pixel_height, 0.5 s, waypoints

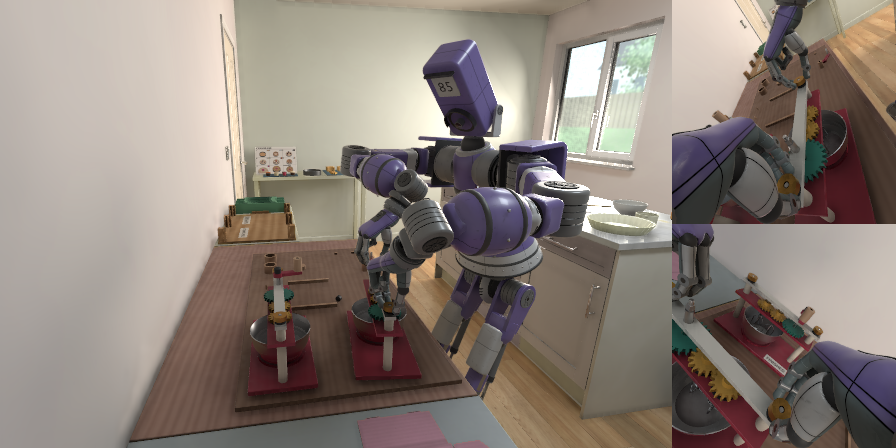R 102 363 905, 0 100 0, -96 0 -29, 21, tips 13 28 124, 24 64 126, 6 63 125, -10 42 56. L 110 363 674, 0 100 1, 49 1 -87, 21, tips 16 -28 125, 24 -65 125, 7 -64 125, -10 -43 56. Base. Camera 542, 0 28 96, 100 0 0

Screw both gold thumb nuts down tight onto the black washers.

R374261179500400500508t501497500i500505500m500506500r500499500 L389303179498401499507t500502500i500497501m500495500r500501500 B500500500
